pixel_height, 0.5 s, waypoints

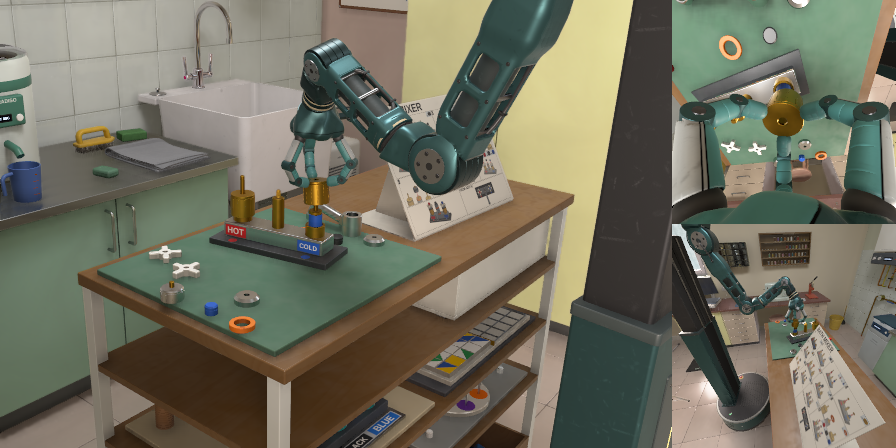R -22 413 1295, 1 100 0, 24 0 -97, 40, tips 0 -30 137, 25 14 136, -24 14 136. Base. Camera 568, 1 35 94, 100 -4 0

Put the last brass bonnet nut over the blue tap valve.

R315199126500500500486t500512493i484488490m516490490 B500500500
